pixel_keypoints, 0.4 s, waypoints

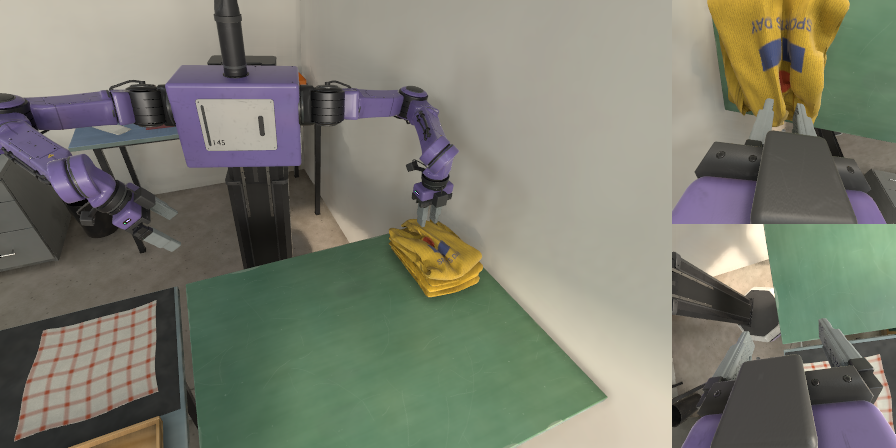R -379 10 795, 47 45 76, 36 69 -63, 94. L 261 -14 989, 4 75 66, -93 27 -25, 30. Base. Camera 789, 4 -76 -64

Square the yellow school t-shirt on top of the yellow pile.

R286466500 L600427592587479584600472586 B500500500
